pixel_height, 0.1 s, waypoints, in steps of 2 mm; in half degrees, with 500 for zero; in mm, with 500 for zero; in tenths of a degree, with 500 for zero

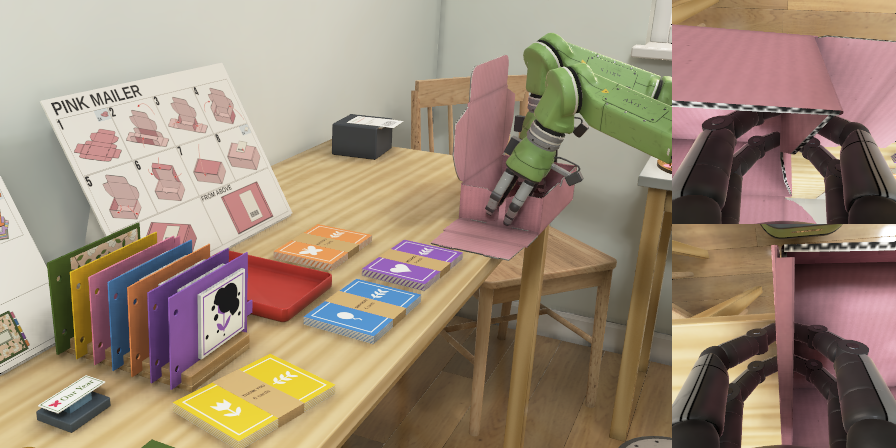R 411 476 1574, 1 100 -1, -49 0 -87, 3, tips 19 -9 144, 18 10 144, -18 10 144, -18 -9 144. L 309 475 1389, -33 92 19, -46 1 -89, 1, tips 17 10 144, 18 -7 144, -18 -8 144, -18 9 145. Base. Camera 1278, 1 34 94, 100 -2 0

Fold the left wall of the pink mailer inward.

R534183401500500500497t500520489i500469481m500468480r500530481 L501213401499500500505t500504500i500495500m500496500r500504500 B500500500
